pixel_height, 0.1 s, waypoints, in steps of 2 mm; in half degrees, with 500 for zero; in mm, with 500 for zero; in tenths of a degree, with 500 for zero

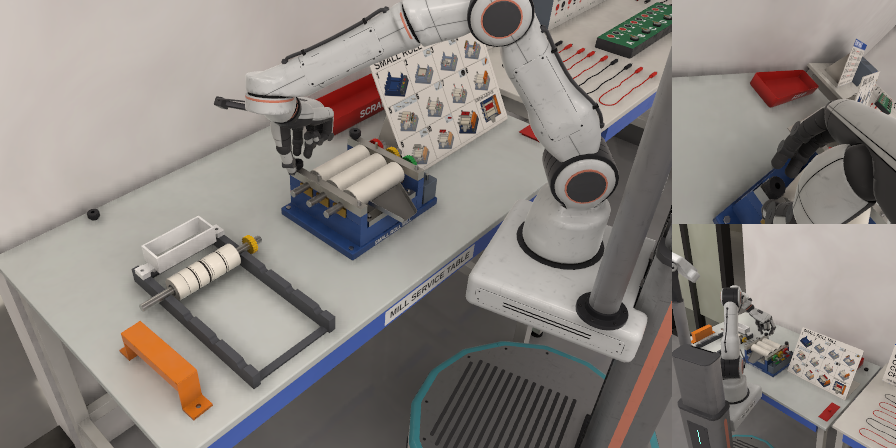R -87 814 1242, 3 99 10, 34 -10 94, 40, tips 21 36 176, 34 97 178, 9 97 178, -14 57 94, -30 56 85. Base. Camera 1762, 0 63 78, 100 0 0

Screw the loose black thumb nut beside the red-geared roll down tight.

R296157474496500501499t500500500i500499500m500499500r500500500l500500499 B500500500
